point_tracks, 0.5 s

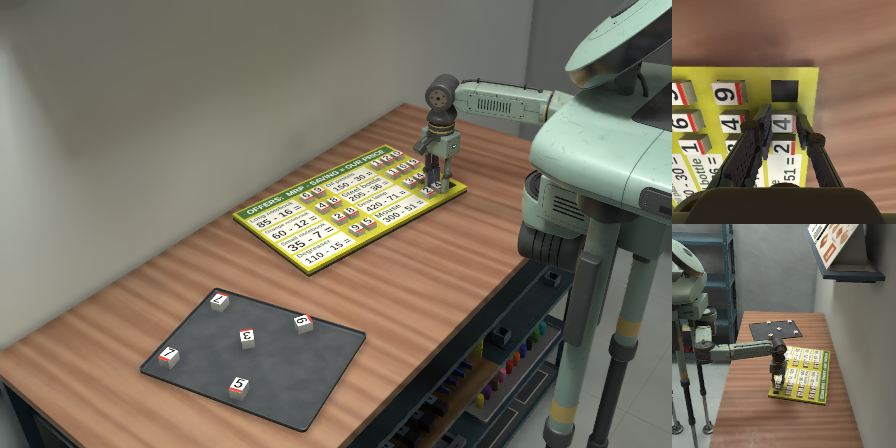R 257 -103 1858, 4 82 57, 64 42 -65, 30. Base. Camera 1025, -4 -82 -57
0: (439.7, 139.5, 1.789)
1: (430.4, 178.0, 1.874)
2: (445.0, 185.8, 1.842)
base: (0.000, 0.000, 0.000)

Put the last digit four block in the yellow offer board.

0: (439.8, 139.6, 1.791)
1: (428.2, 177.2, 1.880)
2: (447.3, 187.2, 1.837)
